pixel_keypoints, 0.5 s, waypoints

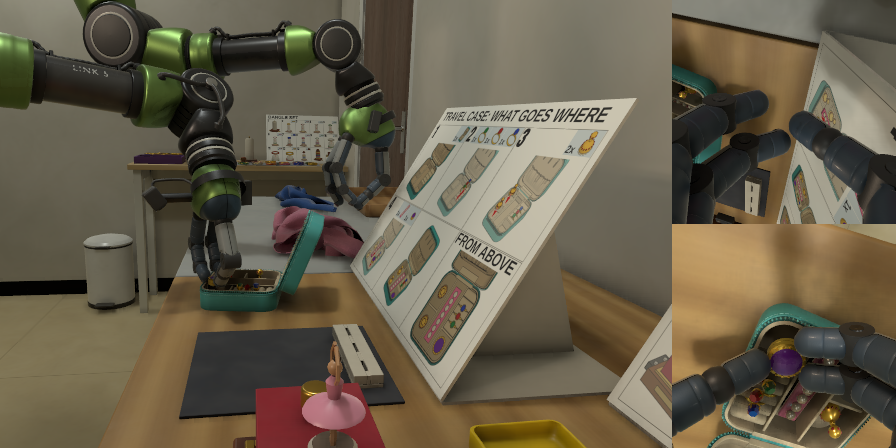R -154 77 664, -3 98 20, -50 -19 85, 13, tips 0 -16 129, 12 14 130, -12 15 131. L 26 -40 805, -21 98 -4, 95 21 24, 5, tips 0 12 145, 12 -18 147, -12 -2 143. Base. Camera 1040, 3 -98 -20

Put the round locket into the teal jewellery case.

R379450500387595491376580508t500493500i500507500m500507500 L531350500t500500500i500500500m500500500 B500500500
